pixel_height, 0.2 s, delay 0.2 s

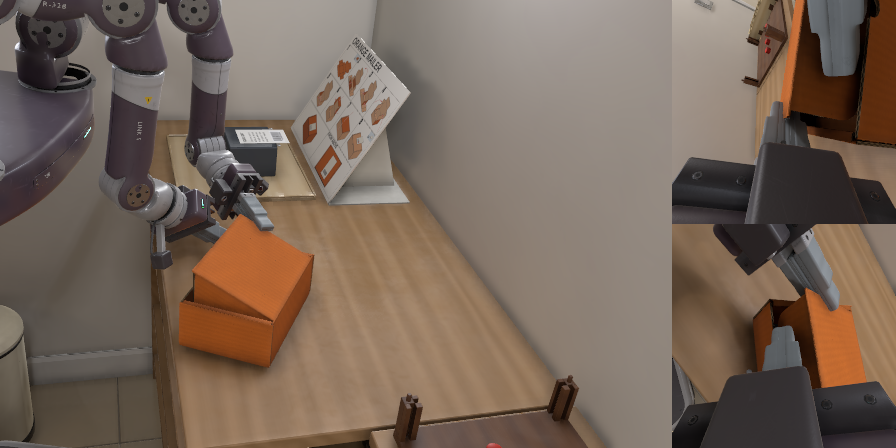R -128 675 1111, 56 65 52, 81 -56 -18, 0. L -58 671 1146, 57 27 -78, -35 93 7, 5. Base. Camera 788, 5 49 87, 99 -11 0

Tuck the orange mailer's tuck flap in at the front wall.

R216214163489509510501 L259228114499501497499 B500500500
